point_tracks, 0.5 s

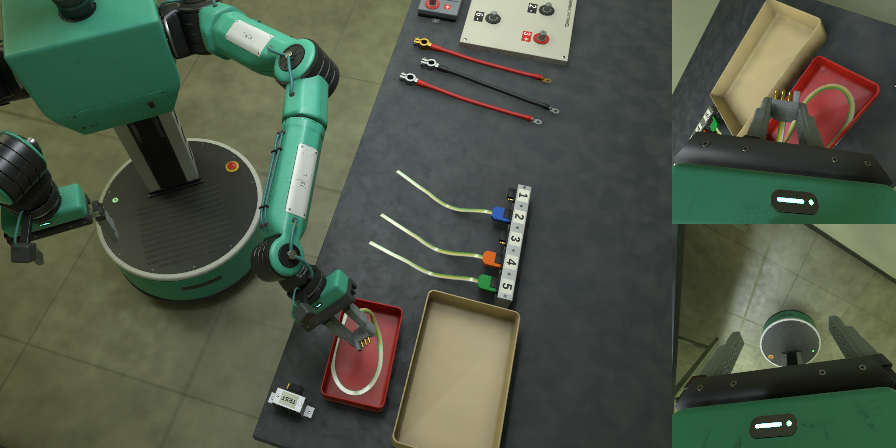R -417 34 924, 3 51 86, -95 29 -13, 110. L 44 195 1023, 68 66 33, -73 54 42, 31. Camera 1923, -4 -51 -86
0: (38.7, 204.2, 0.821)
1: (114.9, 232.5, 0.933)
2: (33.2, 256.4, 0.915)
10: (313.1, 291.0, 0.984)
11: (349.3, 339.5, 1.033)
12: (370.7, 326.3, 1.012)

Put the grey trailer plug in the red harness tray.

0: (38.6, 204.2, 0.821)
1: (114.8, 232.5, 0.933)
2: (33.1, 256.4, 0.915)
10: (322.6, 309.7, 0.994)
11: (356.5, 354.9, 1.046)
12: (365.7, 349.3, 1.042)
